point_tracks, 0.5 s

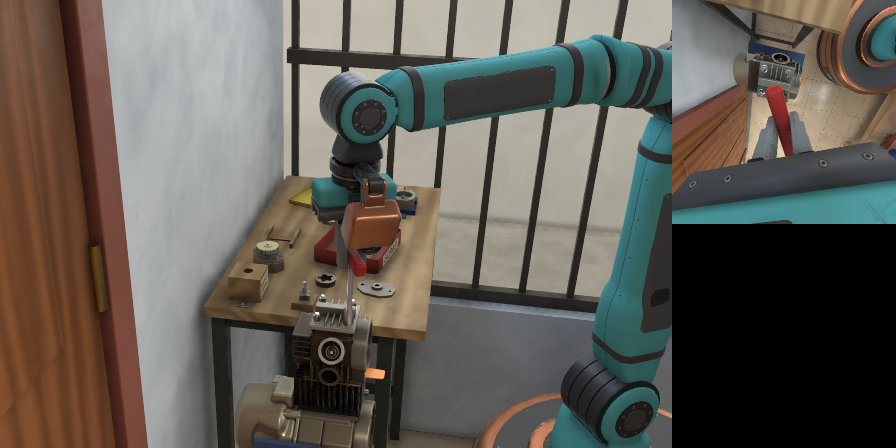R 22 50 1078, -3 91 42, 97 -9 25, 18. Base. Camera 712, 3 -91 -42
0: (353.4, 180.1, 1.027)
1: (337.8, 258.6, 1.073)
2: (362.7, 256.0, 1.082)
base: (0.000, 0.000, 0.000)

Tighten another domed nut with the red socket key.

0: (352.0, 180.7, 1.028)
1: (345.2, 254.9, 1.087)
2: (353.4, 260.4, 1.072)
